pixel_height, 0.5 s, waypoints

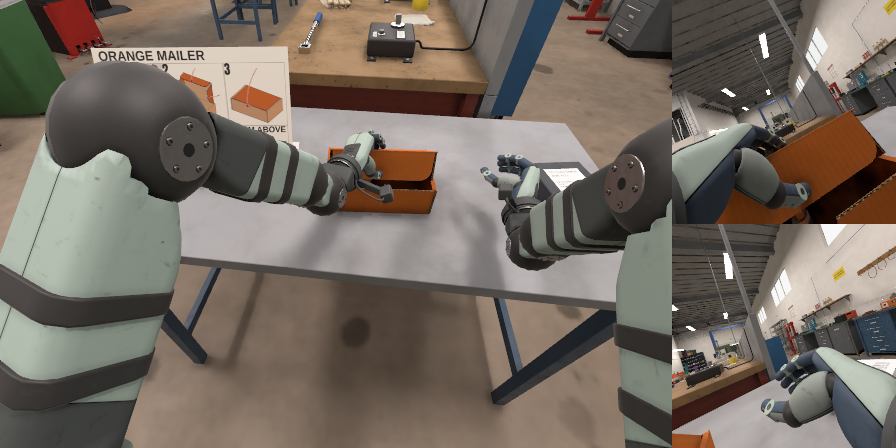R 312 369 497, -38 21 90, 85 -30 43, 27, tips 13 19 104, 18 59 105, 4 58 105, -10 58 103. L 87 370 521, 52 67 52, -4 63 -77, 45, tips 13 -10 104, 18 -67 105, 3 -68 105, -11 -68 102. Base. Camera 494, 0 73 68, 100 0 0

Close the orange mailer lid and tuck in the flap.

R496164127500500500499t500500500i500500500m500500500r500500500 L377168104487500500498t500499501i500500500m500501500r500500501 B500500500
